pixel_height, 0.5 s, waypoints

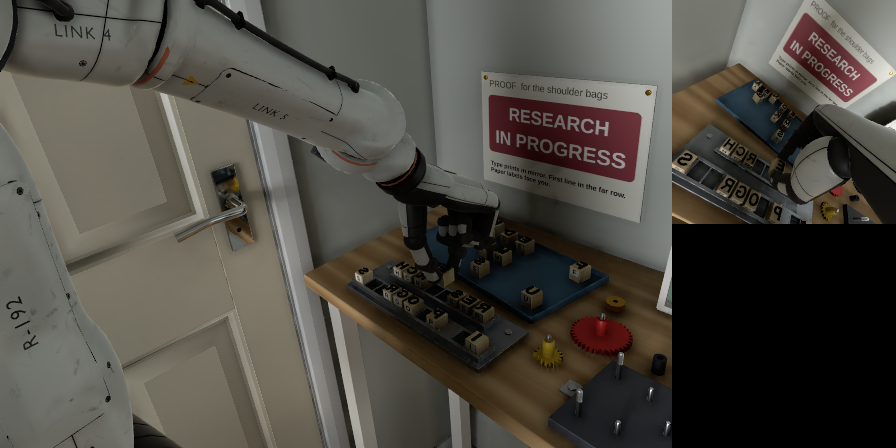R 98 424 655, 1 100 0, 81 0 58, 8, tips 22 46 176, 23 86 178, 9 64 89, -15 61 80, -31 60 72. Camera 494, -7 45 89, 99 15 0

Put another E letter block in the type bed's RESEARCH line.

R443267067500500501492t502512497i502489497m500500500r500499500l501499500
